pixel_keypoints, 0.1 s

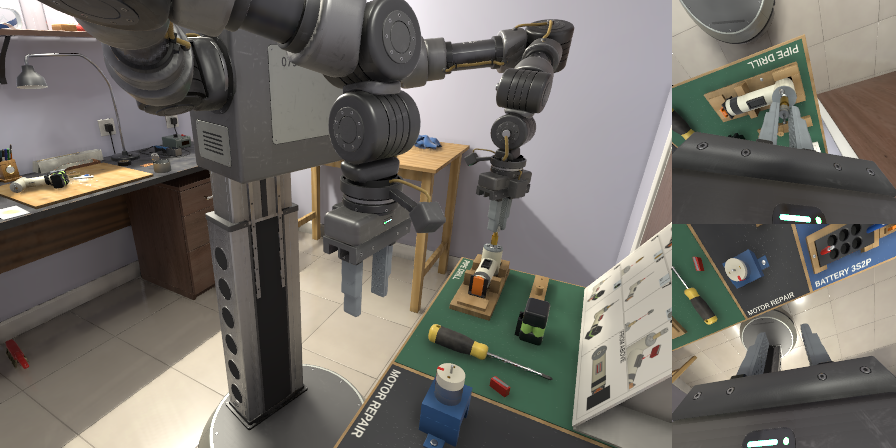R 38 88 511, -1 92 39, -64 30 -71, 46. L 359 1 914, 0 92 40, 88 -18 43, 15. Base. Camera 1291, 1 -92 -39

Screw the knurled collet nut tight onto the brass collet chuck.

R533470500 L667430506661505502654508509 B500500500
